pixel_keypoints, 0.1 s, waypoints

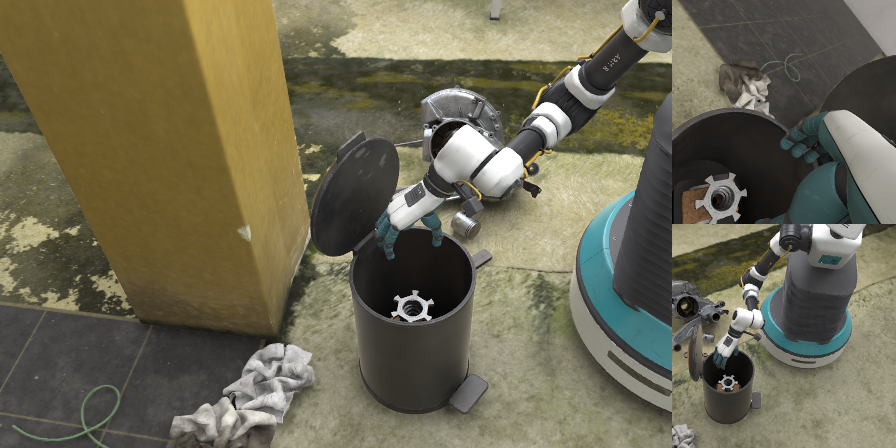R 143 41 1319, 13 66 74, -98 21 -3, 74, tips 15 2 125, 21 91 126, 4 91 125, -12 92 122, -28 94 108. Camera 1441, -9 -67 -74

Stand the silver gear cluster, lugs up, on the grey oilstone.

R572470506605526505547544505t500487499i500513499m500513500r500509500l500508496
